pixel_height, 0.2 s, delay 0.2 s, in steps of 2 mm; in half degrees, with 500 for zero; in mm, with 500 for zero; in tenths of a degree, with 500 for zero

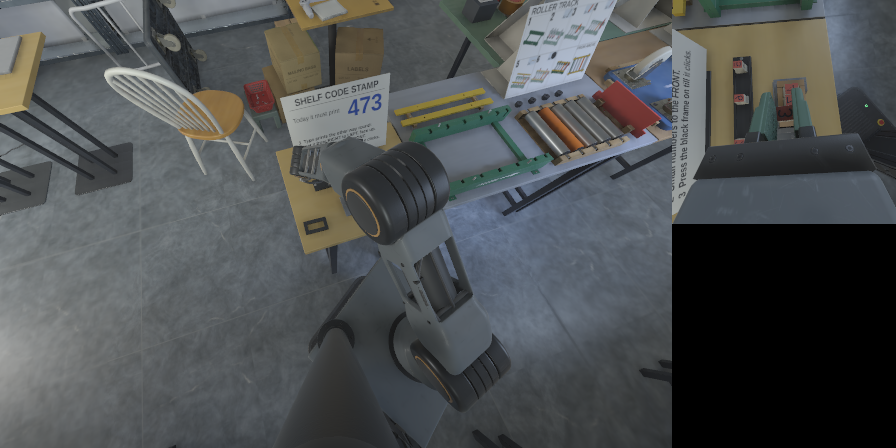R 71 570 387, 78 59 21, 34 -13 -93, 21. Base. Camera 1525, 0 93 37, 100 0 0

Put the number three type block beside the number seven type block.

R360177476499504498491 B500500500
